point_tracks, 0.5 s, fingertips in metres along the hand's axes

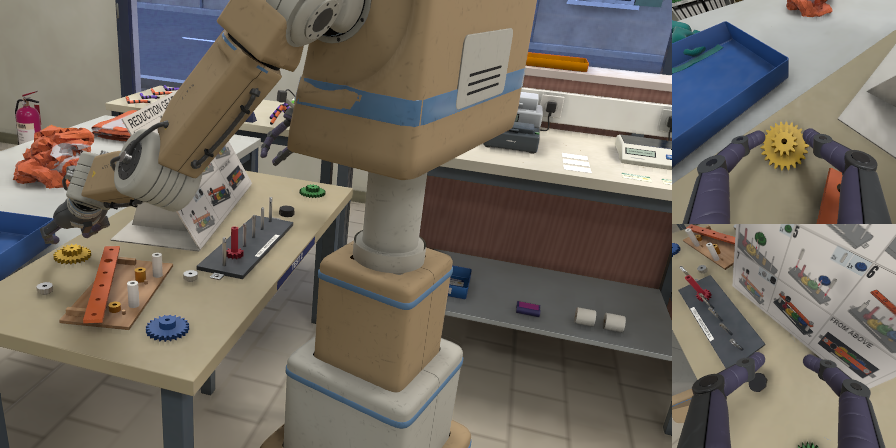R -154 -163 1529, -59 81 -3, -54 -36 76, 44, tips 0 -30 146, 0 30 147. L -517 23 1253, -48 39 79, 80 -18 58, 43, tips 0 30 146, 0 -30 146. Base. Camera 594, 7 -92 -39
0: (300.0, 114.5, 1.533)
1: (276.6, 158.7, 1.505)
2: (264.3, 151.2, 1.554)
3 thumb: (0.000, -0.030, 0.146)
4 index: (0.000, 0.030, 0.147)
10: (80.9, 210.1, 1.158)
11: (86.9, 231.8, 1.271)
12: (53.7, 238.0, 1.235)
13 thumb: (0.000, 0.030, 0.146)
14 index: (0.000, -0.030, 0.146)
base: (0.000, 0.000, 0.000)

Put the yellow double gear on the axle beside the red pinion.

0: (299.9, 114.5, 1.533)
1: (276.5, 158.7, 1.505)
2: (264.3, 151.2, 1.554)
10: (82.5, 222.0, 1.169)
11: (87.9, 242.5, 1.281)
12: (55.0, 248.9, 1.244)
